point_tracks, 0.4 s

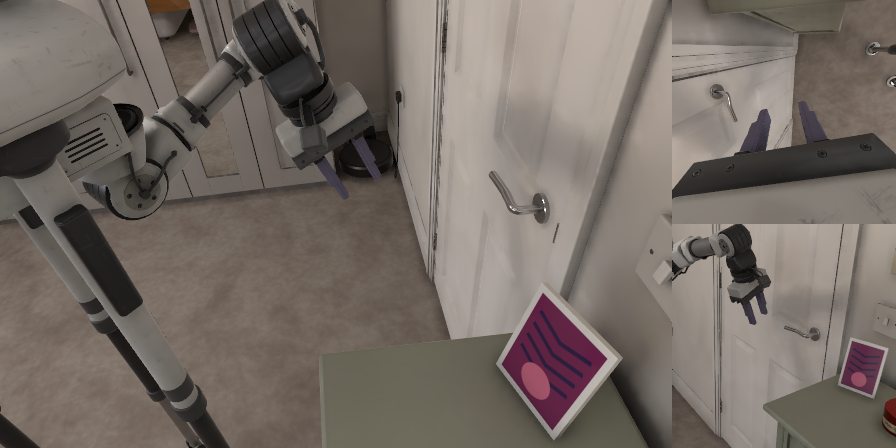R 29 -62 660, 45 64 62, -85 53 7, 40. Camera 1523, -10 -74 -66
0: (314.2, 109.8, 0.585)
1: (374.6, 166.6, 0.657)
2: (337.4, 190.0, 0.662)

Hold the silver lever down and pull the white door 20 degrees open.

0: (369.4, 100.1, 0.650)
1: (426.1, 147.8, 0.716)
2: (392.5, 171.0, 0.727)
